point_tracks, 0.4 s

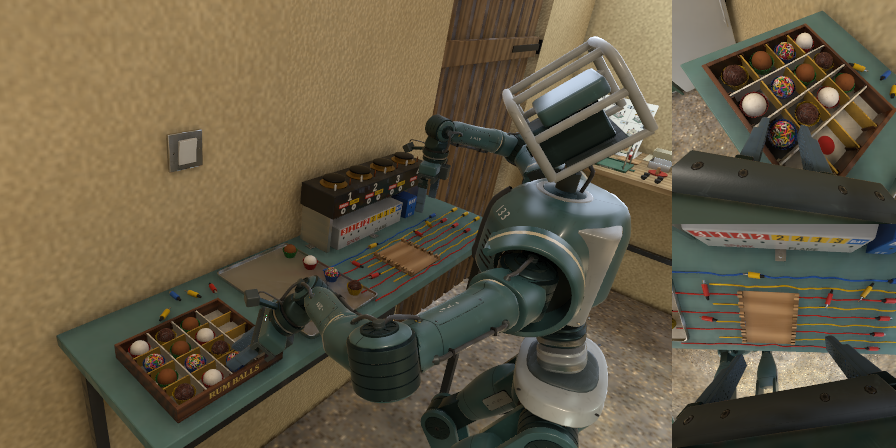R 254 -66 1416, -9 89 45, 45 -37 81, 110. L -193 254 981, -74 59 32, 2 -46 89, 40. Base. Camera 731, 10 -89 -45
0: (433.0, 159.2, 1.362)
1: (418.1, 207.4, 1.363)
2: (432.1, 192.0, 1.469)
10: (279.5, 321.2, 0.942)
11: (238.9, 343.2, 1.008)
12: (232.8, 364.4, 0.954)
base: (0.000, 0.000, 0.000)

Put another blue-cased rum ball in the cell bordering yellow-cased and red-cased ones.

0: (433.1, 159.2, 1.362)
1: (418.1, 207.4, 1.363)
2: (432.1, 192.0, 1.469)
10: (279.5, 321.2, 0.943)
11: (239.1, 342.6, 1.009)
12: (232.7, 364.9, 0.953)
